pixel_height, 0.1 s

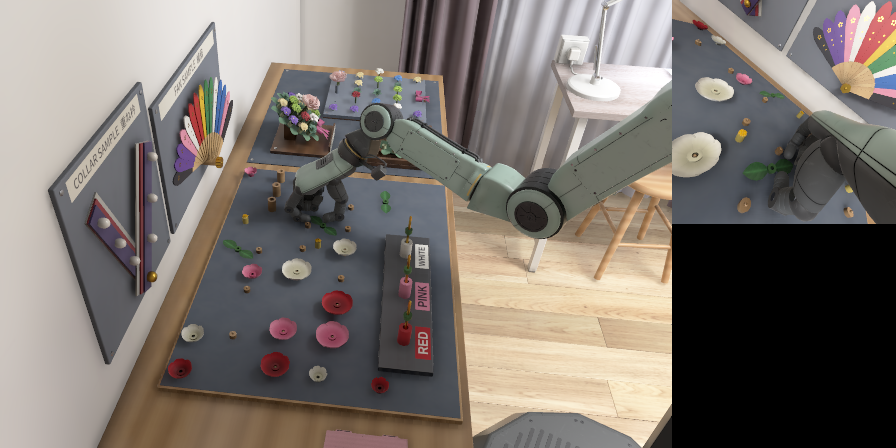R -15 800 993, -1 100 -4, -100 -2 -5, 12, tips 22 33 128, 23 77 130, 8 52 89, -13 48 80. Base. Camera 809, 2 63 78, 100 -4 0

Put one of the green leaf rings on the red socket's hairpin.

R314221008500500500496t500503500i500496500m500500500r500500499 B500500500
